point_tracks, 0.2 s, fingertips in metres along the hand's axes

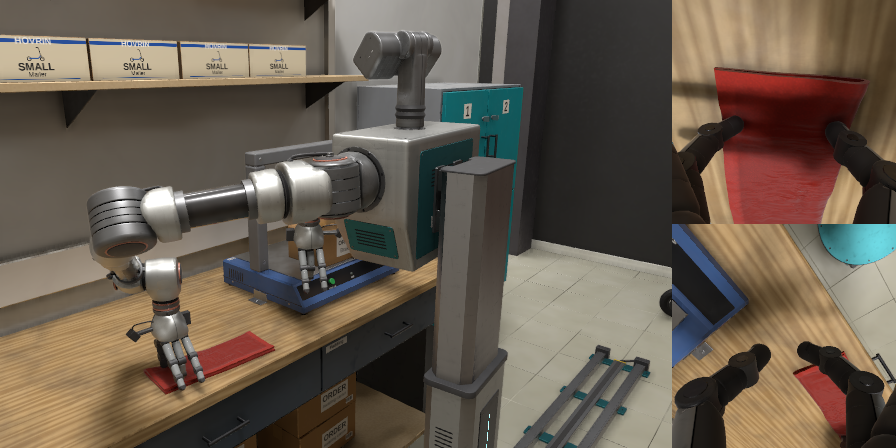R -77 129 1483, -4 91 42, 24 42 -88, 22, tips 0 -21 145, 23 103 129, 0 19 147, -23 102 130. L -384 339 1299, 1 97 26, -65 -19 73, 70, tips 0 45 145, 23 -102 130, 0 -42 147, -23 -102 129. Base. Camera 706, 0 -96 -27
0: (307.2, 230.8, 1.432)
1: (304.8, 267.4, 1.501)
2: (307.9, 275.1, 1.464)
3 thumb: (0.000, -0.021, 0.145)
4 index: (0.023, 0.103, 0.129)
5 middle: (0.000, 0.019, 0.147)
6 ring: (-0.023, 0.102, 0.130)
10: (166.7, 320.7, 1.268)
11: (163.0, 360.7, 1.332)
12: (179.7, 375.4, 1.266)
13 thumb: (0.000, 0.045, 0.145)
14 index: (0.023, -0.102, 0.130)
15 middle: (0.000, -0.042, 0.147)
16 ring: (-0.023, -0.102, 0.129)
base: (0.000, 0.000, 0.000)

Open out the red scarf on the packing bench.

0: (307.2, 230.8, 1.432)
1: (304.8, 267.4, 1.501)
2: (307.9, 275.2, 1.464)
6 ring: (-0.023, 0.103, 0.129)
10: (165.6, 323.2, 1.254)
11: (160.3, 364.1, 1.316)
12: (180.6, 377.8, 1.255)
13 thumb: (0.000, 0.045, 0.146)
14 index: (0.023, -0.103, 0.129)
15 middle: (0.000, -0.044, 0.147)
